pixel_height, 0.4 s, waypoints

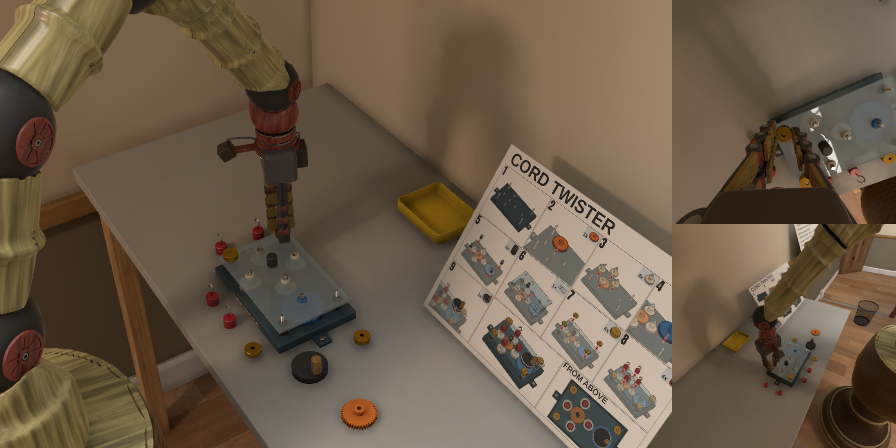R -100 964 1164, 1 100 1, 19 1 -98, 24. Base. Camera 1034, -1 64 77, 100 1 0

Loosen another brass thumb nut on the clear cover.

R281225070500399499476 B500500500
